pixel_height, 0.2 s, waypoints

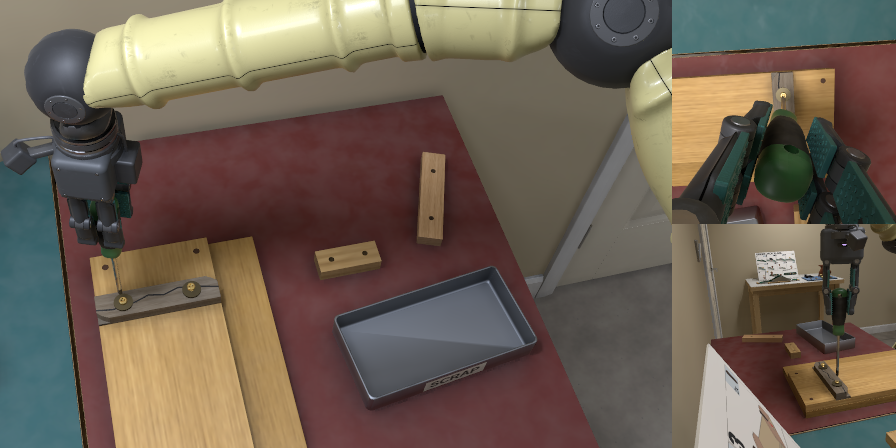R -195 851 582, -1 100 1, 9 0 100, 31. Base. Camera 1099, 7 82 57, 100 -8 0

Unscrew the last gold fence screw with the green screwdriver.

R103217248499550499469
